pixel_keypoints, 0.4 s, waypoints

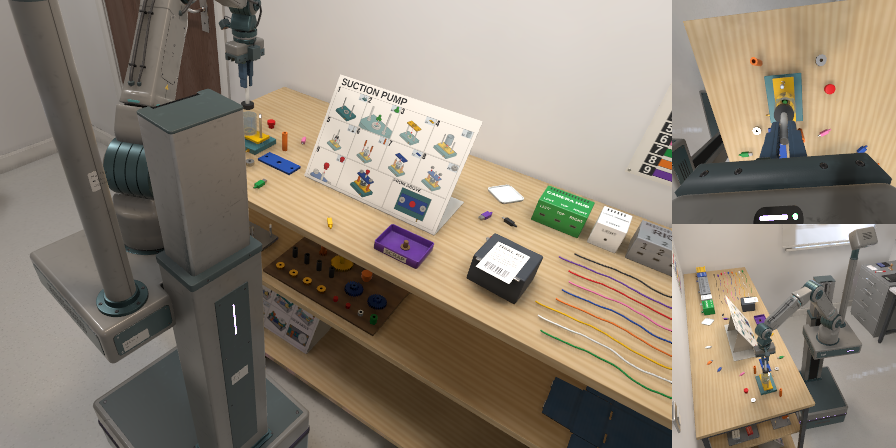R -264 -417 1394, -8 79 61, 58 -46 67, 11. Base. Camera 751, 7 -78 -62

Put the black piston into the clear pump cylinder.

R409235507408298510413295504
